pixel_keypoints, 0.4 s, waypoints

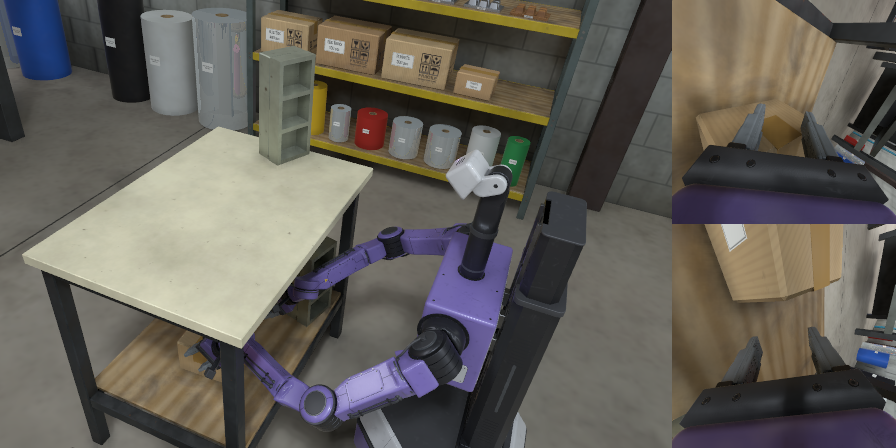R -252 278 1776, -76 37 53, -57 -78 -28, 65. L -416 403 1575, -71 41 58, -62 -76 -22, 52. Camera 1366, 8 -82 -57

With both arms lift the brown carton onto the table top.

R450606500432636500417608500 L395709499360704497379735501
